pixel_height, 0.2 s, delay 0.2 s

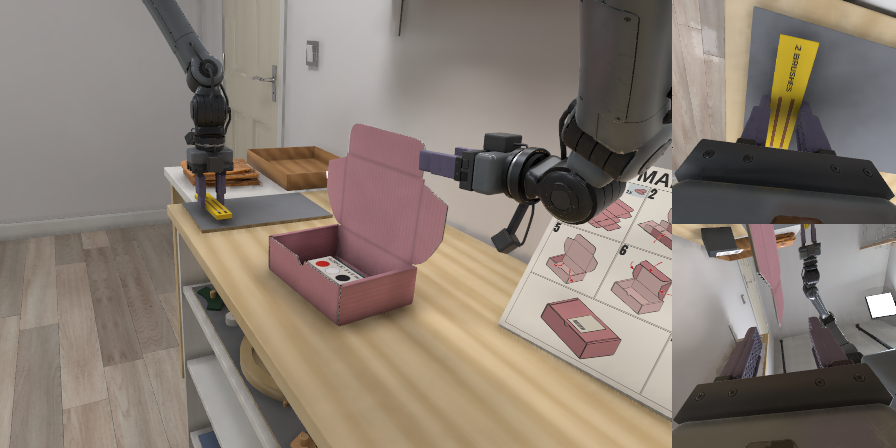R 167 148 711, -55 7 83, -83 0 -55, 60. L -273 363 1126, 0 100 0, 85 0 52, 34. Base. Camera 402, 2 34 94, 100 -6 0

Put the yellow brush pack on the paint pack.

R444158254 L210194050500500500492 B500500500
